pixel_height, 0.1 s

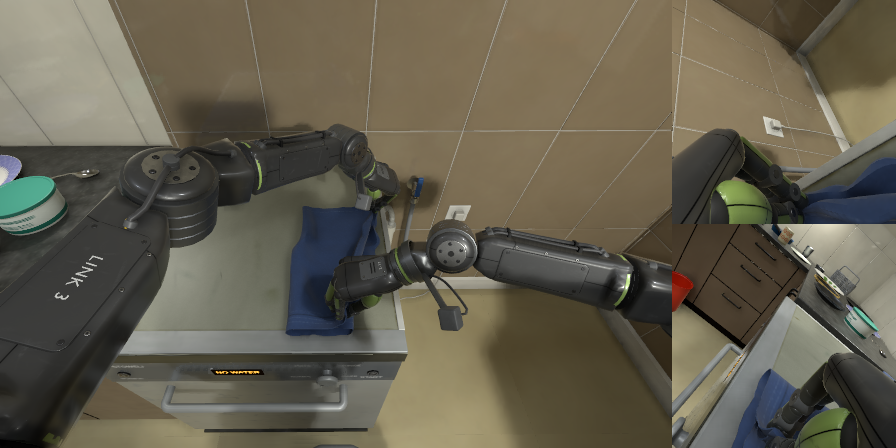R 11 490 255, -27 96 -1, -96 -27 -4, 0, tips 14 36 126, 19 50 126, 7 49 127, -10 43 56, -22 42 51. L 88 483 527, -16 95 29, -97 -9 -22, 0, tips 17 -41 126, 27 -49 125, 8 -49 127, -10 -43 56, -22 -41 51. Base. Head 0 46. Camera 530, 0 72 69, 100 0 0

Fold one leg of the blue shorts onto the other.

R343312038500500509501t505528489i500486494m498486492r500500500l501499501 L374205043502499505500t501474490i494511495m497512494r500501500l501500501 B500500500
